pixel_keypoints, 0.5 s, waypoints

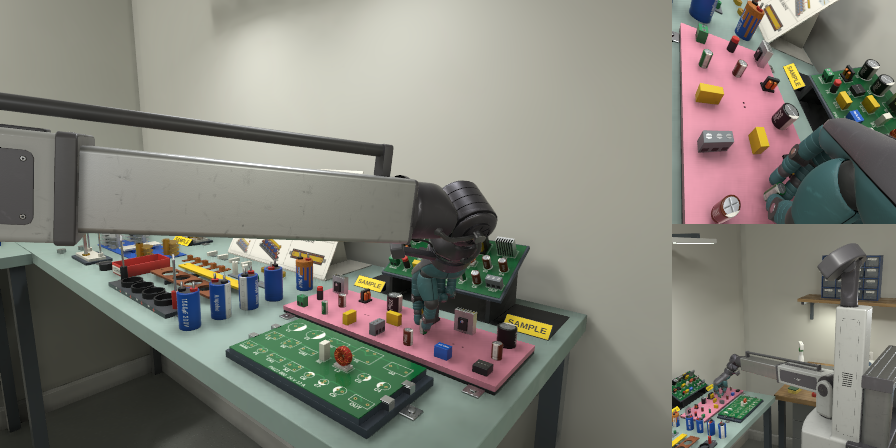R 150 163 706, 0 98 18, -4 -18 98, 4, tips 16 40 121, 24 62 122, 6 56 122, -8 28 68, -17 31 59. Base. Camera 312, 0 -98 -18

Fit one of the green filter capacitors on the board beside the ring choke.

R577499441575612446573606440t499506498i500498499m500497499r500500496l500501499
